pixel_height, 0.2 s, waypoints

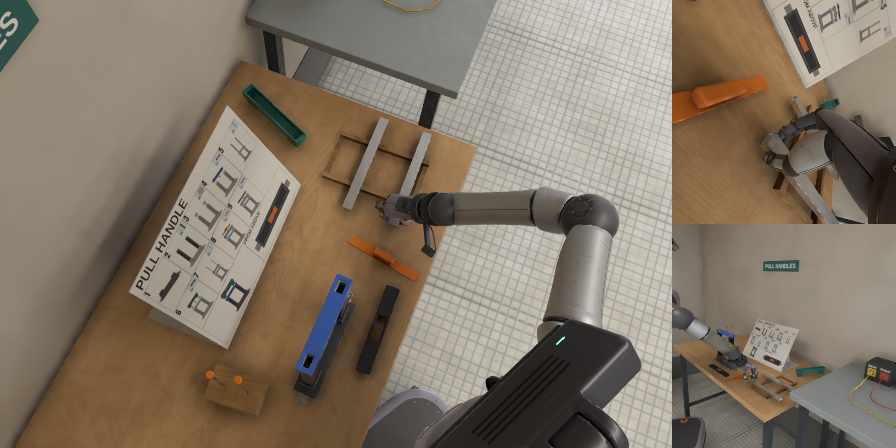R 151 1322 548, 7 99 16, -93 0 37, 23, tips 16 24 104, 18 54 106, 5 65 106, -8 34 55. Base. Camera 1349, 1 93 37, 100 -1 0

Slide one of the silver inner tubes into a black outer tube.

R394216032500500500485t501510497i500491498m500500500r500500500 B500500500
